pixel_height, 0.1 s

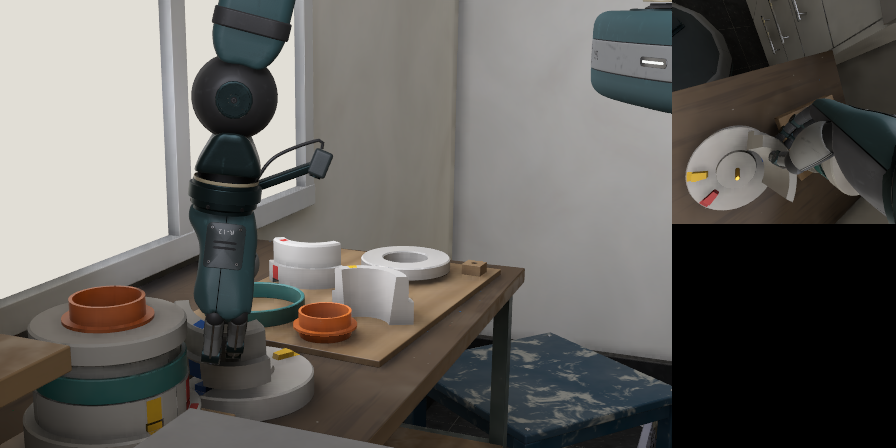R -106 308 863, -12 80 59, -5 59 -80, 13, tips 16 33 124, 21 61 125, 4 60 124. Base. Camera 404, 0 22 97, 100 0 0

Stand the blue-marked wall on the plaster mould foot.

R227340087501499500487t502517494i499485495m500494497
